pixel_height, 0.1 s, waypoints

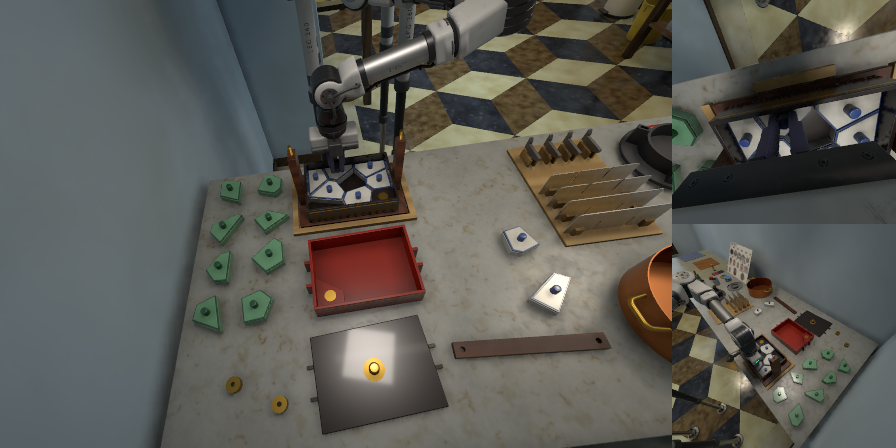R -49 568 563, 0 100 0, 99 0 11, 14. Base. Camera 623, -8 83 56, 100 9 0

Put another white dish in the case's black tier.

R336166056500500500507
